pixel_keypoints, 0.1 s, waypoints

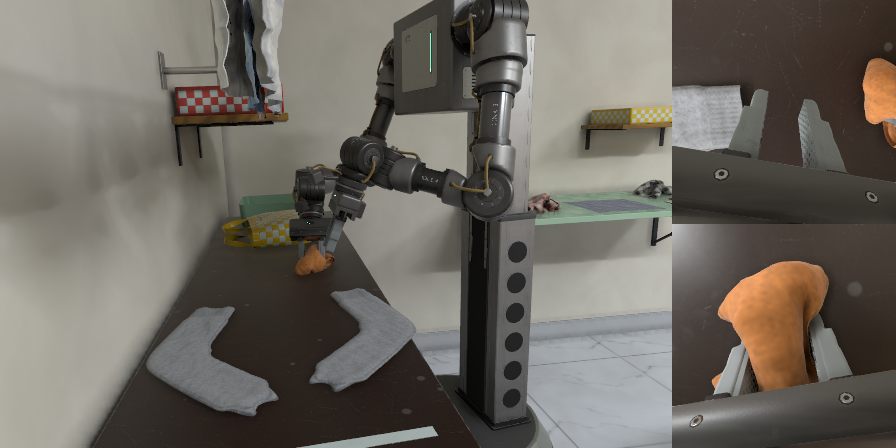R -62 106 1205, 3 95 -32, -100 4 2, 38. L -14 45 1046, -33 93 14, -13 -19 97, 28. Base. Camera 1162, -4 -98 -20

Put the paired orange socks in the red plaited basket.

R474494501485559500466561501 L511453500
